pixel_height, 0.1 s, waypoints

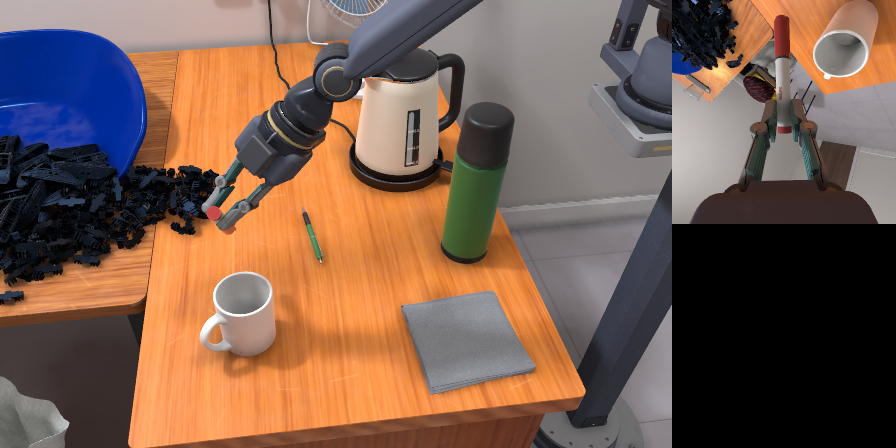R -142 504 565, -63 77 -10, 68 48 -56, 16. Camera 727, 0 68 73, 100 0 0

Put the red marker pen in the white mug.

R214230235462513490484
